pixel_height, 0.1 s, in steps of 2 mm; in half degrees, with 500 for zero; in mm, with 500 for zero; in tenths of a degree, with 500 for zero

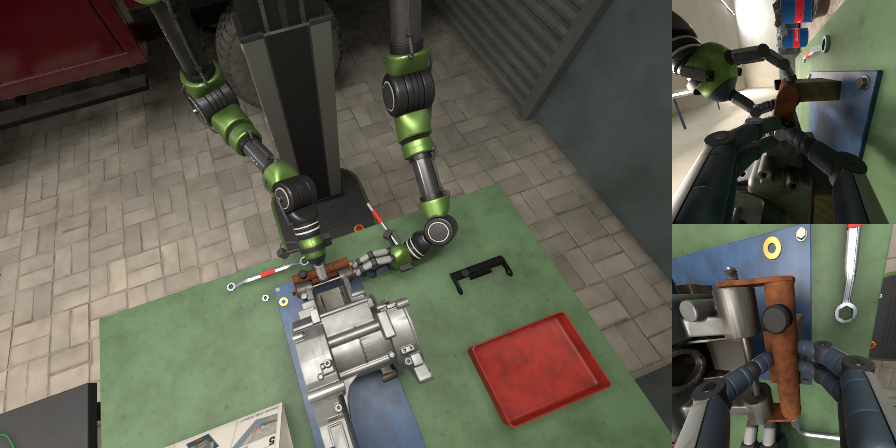R -81 822 265, 8 97 -24, -32 26 91, 22, tips 0 -19 144, 12 20 146, -12 20 146. L 19 819 262, -94 0 -33, 5 99 -13, 6, tips 0 11 143, 12 -12 145, -12 -12 145. Base. Camera 1682, -4 90 44, 100 5 0

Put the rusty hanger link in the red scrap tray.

R320270430501500501485t500525488i500481493m500480492 L358270432500500500494t500493497i500508497m500507497 B500500500
